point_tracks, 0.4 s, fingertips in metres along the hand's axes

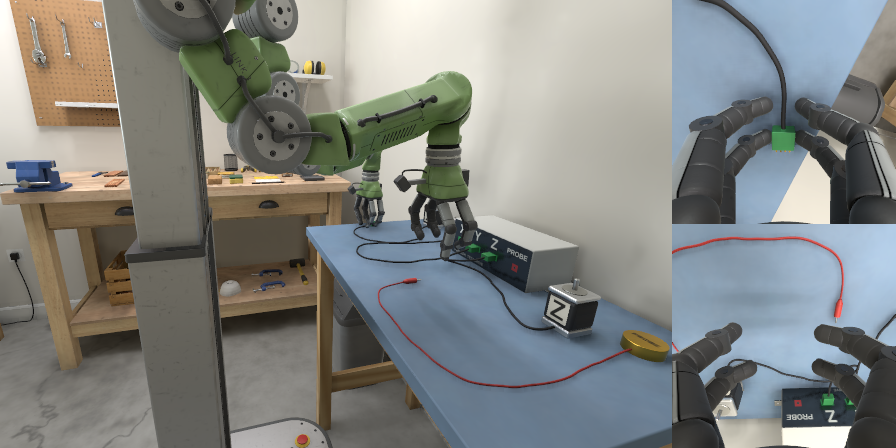R 195 35 649, 5 95 32, -30 -29 91, 65, tips 18 -47 146, 18 34 136, -18 35 136, -18 -35 136. L 113 -6 1203, -2 96 29, -55 -25 80, 20, tips 18 17 146, 18 -18 146, -18 -19 147, -18 18 147. Base. Camera 350, 2 -96 -29
0: (440.8, 179.1, 0.610)
1: (451.1, 249.6, 0.610)
2: (425.6, 234.3, 0.687)
3 thumb: (0.018, -0.047, 0.146)
4 index: (0.018, 0.034, 0.136)
5 middle: (-0.018, 0.035, 0.136)
6 ring: (-0.018, -0.035, 0.136)
10: (368.9, 187.6, 1.168)
11: (363.6, 219.8, 1.218)
12: (370.7, 222.6, 1.187)
13 thumb: (0.018, 0.017, 0.146)
14 index: (0.018, -0.018, 0.146)
15 middle: (-0.018, -0.019, 0.147)
16 ring: (-0.018, 0.018, 0.147)
base: (0.000, 0.000, 0.000)

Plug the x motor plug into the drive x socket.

0: (440.7, 179.1, 0.611)
1: (447.2, 247.1, 0.621)
2: (428.7, 236.1, 0.677)
3 thumb: (0.018, -0.029, 0.131)
4 index: (0.018, 0.027, 0.131)
5 middle: (-0.018, 0.027, 0.131)
6 ring: (-0.018, -0.027, 0.131)
10: (368.9, 188.2, 1.168)
11: (364.7, 220.8, 1.213)
12: (369.5, 222.7, 1.192)
13 thumb: (0.018, 0.010, 0.147)
14 index: (0.018, -0.011, 0.147)
15 middle: (-0.018, -0.018, 0.147)
